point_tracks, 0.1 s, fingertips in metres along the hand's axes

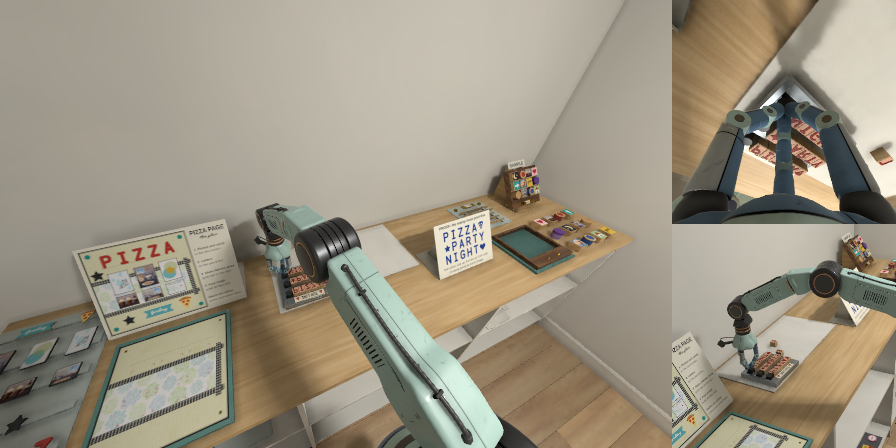R -207 176 863, 0 79 62, 82 -35 45, 1, tips 0 -9 147, 8 5 147, -7 4 148. Base. Camera 736, 0 -79 -62
0: (276.3, 246.0, 0.789)
1: (278.7, 269.8, 0.858)
2: (283.8, 267.4, 0.868)
3 thumb: (0.000, -0.009, 0.147)
4 index: (0.008, 0.005, 0.147)
5 middle: (-0.007, 0.004, 0.148)
base: (0.000, 0.000, 0.000)

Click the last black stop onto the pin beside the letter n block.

0: (276.9, 246.6, 0.790)
1: (279.4, 270.3, 0.859)
2: (284.2, 268.0, 0.868)
3 thumb: (0.000, -0.008, 0.146)
4 index: (0.006, 0.004, 0.146)
5 middle: (-0.008, 0.003, 0.147)
